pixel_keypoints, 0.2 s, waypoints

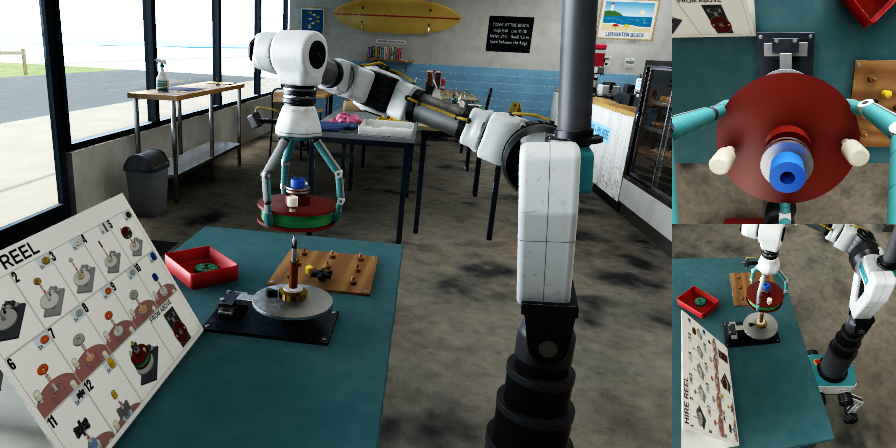R -76 -19 1091, -5 96 29, 63 -19 75, 132, tips 0 -69 199, 63 38 199, -63 38 199. Base. Camera 540, 5 -95 -29

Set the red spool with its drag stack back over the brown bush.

R461394505433499512483478501t500542498i442467493m558465493 B501500500
